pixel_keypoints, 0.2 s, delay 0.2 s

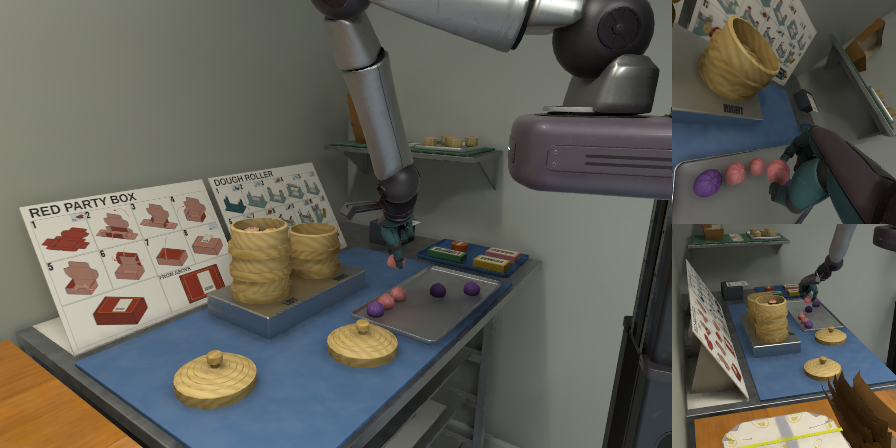R 133 75 1033, 24 90 36, -14 -34 93, 18, tips 15 23 124, 15 70 126, 6 43 69, -10 41 61, -21 41 55. Base. Camera 471, 1 -97 -26

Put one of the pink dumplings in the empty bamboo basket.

R508427545521503551520497536t500504500i500496500m500500500r500500501l500500500
